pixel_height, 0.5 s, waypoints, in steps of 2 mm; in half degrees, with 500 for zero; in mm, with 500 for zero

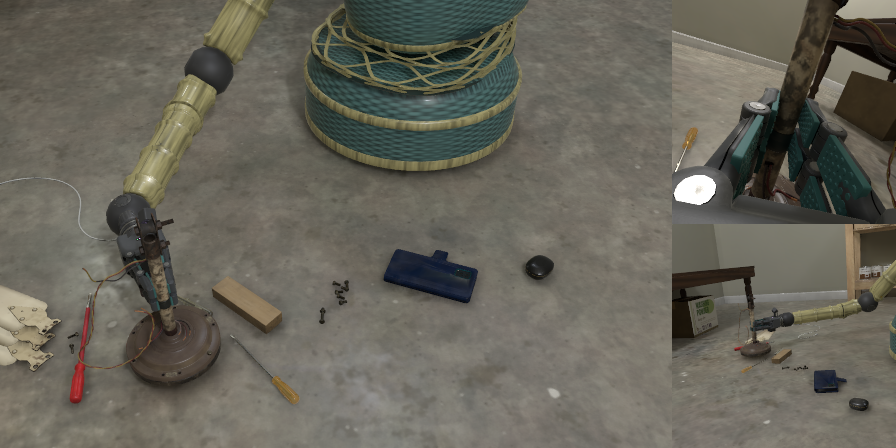R -295 838 771, 44 -5 -89, -90 -2 -44, 19. Camera 1002, 0 66 75, 100 0 0

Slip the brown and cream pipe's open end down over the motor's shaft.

R160292080501500500546
